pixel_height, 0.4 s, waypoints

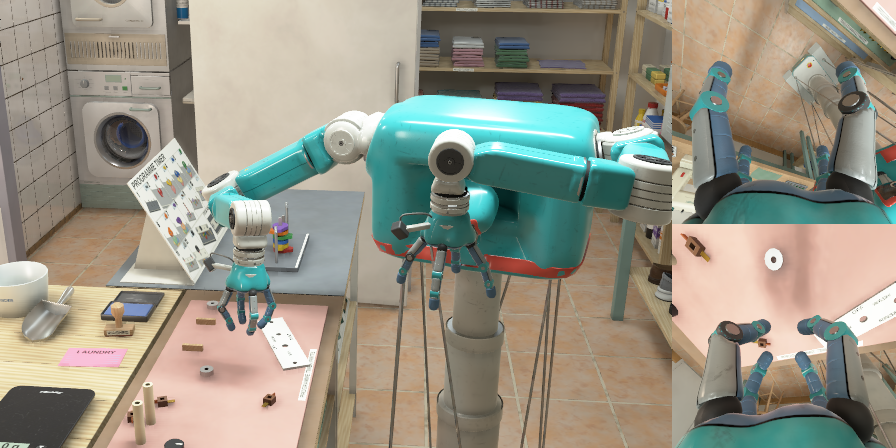R -172 772 1484, -6 99 -10, 93 9 35, 43, tips 0 -28 124, 28 0 123, 0 28 123, -28 0 123. L 177 572 1237, 0 100 0, -94 0 35, 126, tips 0 73 123, 73 0 123, 0 -73 123, -73 0 123. Base. Camera 902, 0 35 93, 100 0 0

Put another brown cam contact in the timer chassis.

R266358100497503500499i499500500m500500500r500500500 L445283330 B500500500
